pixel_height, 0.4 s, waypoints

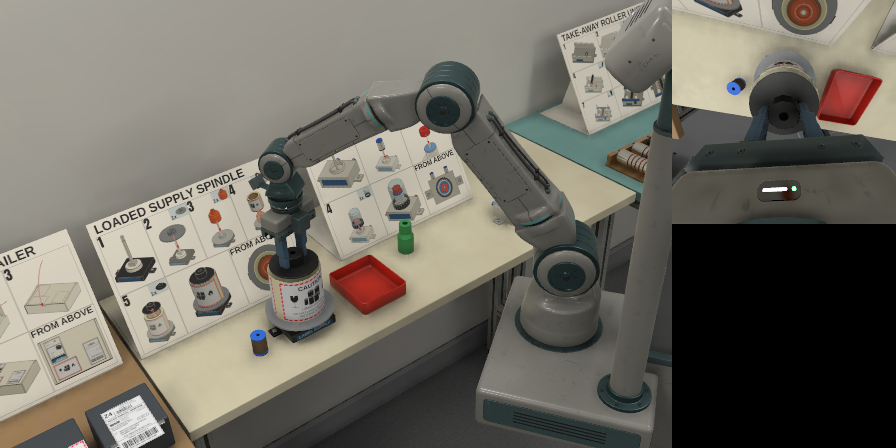R -161 959 1295, 0 100 -1, 64 1 77, 41. Base. Camera 1133, -4 56 82, 100 8 0

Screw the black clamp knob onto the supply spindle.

R292255173500590499486 B500500500
